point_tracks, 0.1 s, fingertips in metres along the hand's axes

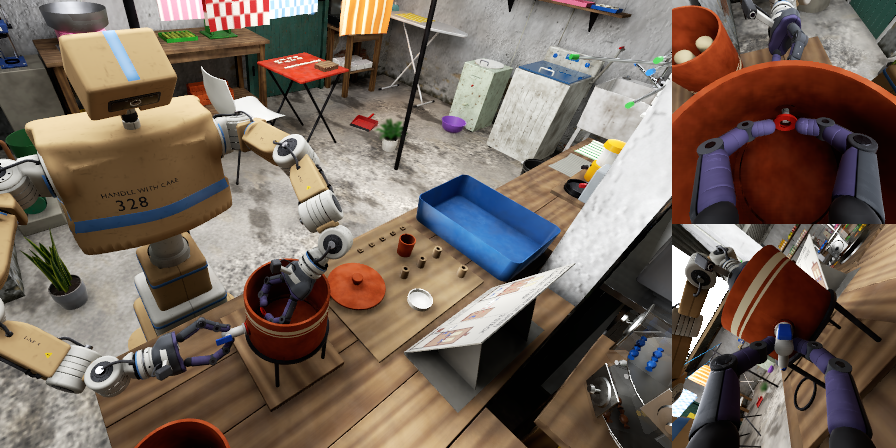R -245 248 798, 91 -26 32, 20 96 21, 14, tips 0 -15 145, 0 15 146. L -162 200 802, -69 69 21, -42 -62 66, 20, tips 0 20 130, 0 -17 131. Base. Camera 907, 9 -75 -65
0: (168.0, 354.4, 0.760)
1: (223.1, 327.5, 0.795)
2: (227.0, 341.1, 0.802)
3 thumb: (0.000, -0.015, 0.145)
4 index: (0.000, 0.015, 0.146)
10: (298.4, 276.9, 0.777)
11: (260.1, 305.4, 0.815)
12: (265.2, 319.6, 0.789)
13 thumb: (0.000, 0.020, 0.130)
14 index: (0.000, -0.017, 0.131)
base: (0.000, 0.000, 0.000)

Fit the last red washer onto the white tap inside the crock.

0: (167.8, 354.5, 0.760)
1: (223.8, 330.4, 0.796)
2: (226.1, 338.4, 0.800)
3 thumb: (0.000, 0.010, 0.131)
4 index: (0.000, -0.023, 0.122)
10: (297.7, 287.6, 0.799)
11: (261.4, 317.3, 0.833)
12: (264.6, 326.2, 0.816)
13 thumb: (0.000, 0.018, 0.129)
14 index: (0.000, -0.013, 0.129)
